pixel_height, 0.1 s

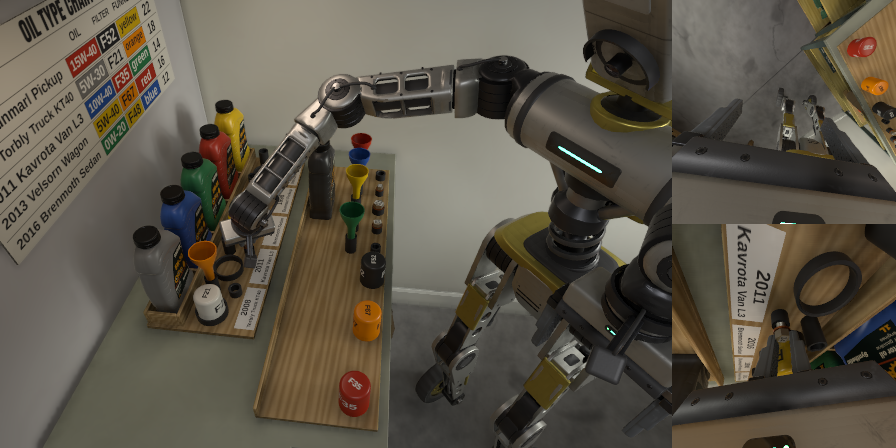R -212 754 730, -20 87 46, -92 -1 -39, 17. L 277 457 232, 0 100 0, -50 0 86, 110. Base. Camera 812, 0 69 72, 100 0 0

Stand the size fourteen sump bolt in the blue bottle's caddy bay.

R246241049500500500484 L585376354 B500500500
